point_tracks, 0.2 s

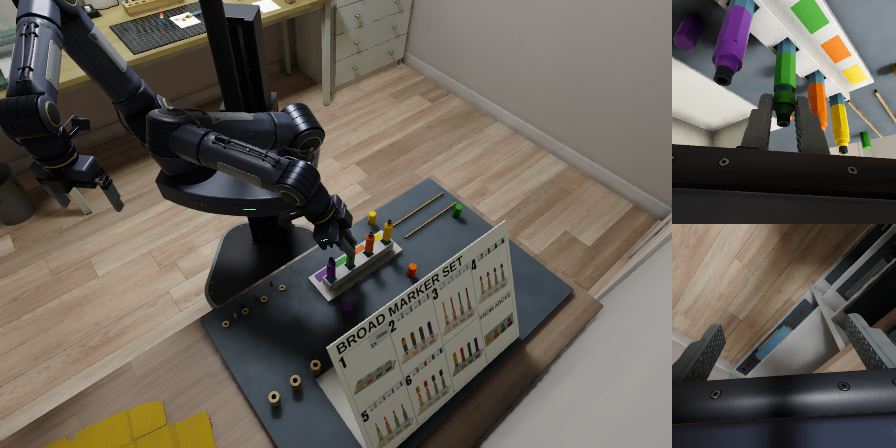R -528 -46 853, -2 62 79, 100 8 -4, 110. L 33 51 916, 47 59 66, 12 -78 61, 20. Base. Camera 1726, 2 -62 -78
0: (60.4, 160.4, 0.758)
1: (60.8, 199.4, 0.856)
2: (119.3, 204.1, 0.850)
10: (323.7, 213.9, 0.837)
11: (350.0, 238.2, 0.928)
12: (348.4, 252.3, 0.903)
base: (0.000, 0.000, 0.000)

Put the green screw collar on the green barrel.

0: (60.5, 160.4, 0.758)
1: (60.8, 199.4, 0.856)
2: (119.3, 204.2, 0.850)
10: (323.8, 214.8, 0.838)
11: (350.0, 239.4, 0.929)
12: (348.5, 252.5, 0.906)
